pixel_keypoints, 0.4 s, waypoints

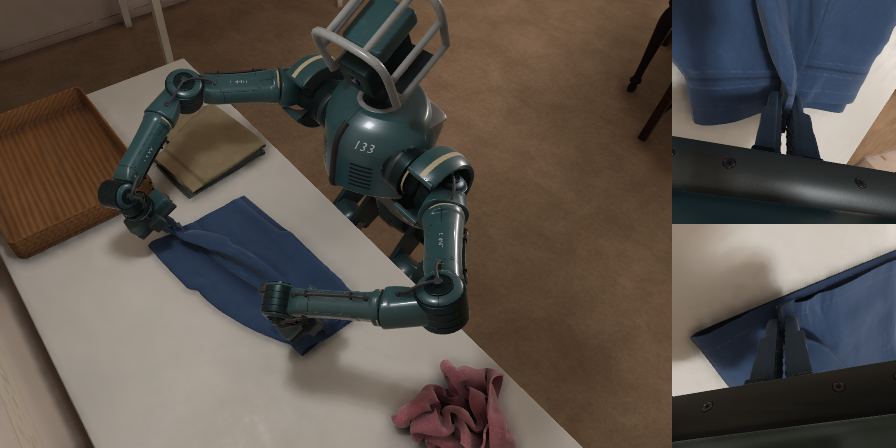R -402 11 1369, 34 36 87, 70 -71 2, 5. L -36 217 1206, 34 35 87, 70 -71 1, 7. Base. Camera 1886, 2 -64 -77

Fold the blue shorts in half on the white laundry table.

R307481502333514502342501502 L461631501486642501479652501 B500500500
